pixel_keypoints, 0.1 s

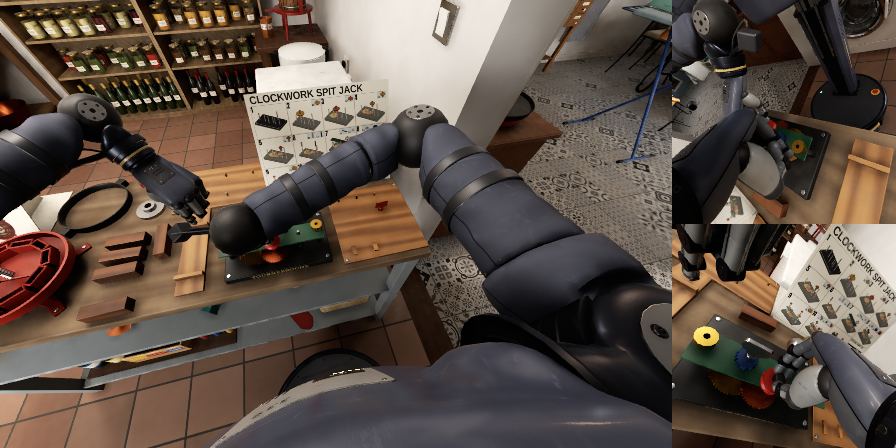R -158 29 549, 1 55 84, -7 -84 55, 8, tips 15 36 124, 23 59 125, 6 58 125, -10 43 55, -22 42 51. L -310 -9 504, 0 57 82, -89 -37 26, 0, tips 22 -44 81, 17 -48 125, 6 -44 74, -10 -40 67, -22 -39 60. Base. Camera 1402, 0 -58 -82

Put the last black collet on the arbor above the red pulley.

R417470499432522503433511496t502511496i499494498m500496498r500500500l501500501 L322432500t500500500i500500500m500500500r500500500l501500500 B500500500
